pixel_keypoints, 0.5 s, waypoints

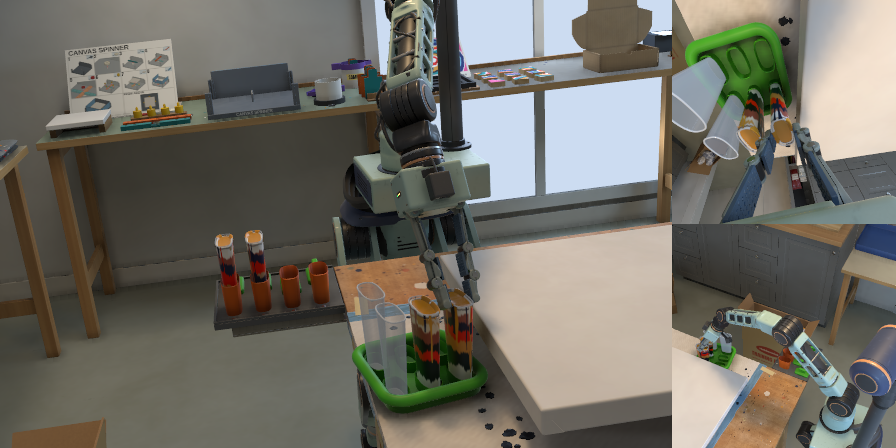R 170 95 1143, 23 96 -17, 95 -18 25, 30. Base. Camera 632, -10 -94 -33

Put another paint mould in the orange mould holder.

R584332470590458469620449468 B500500500
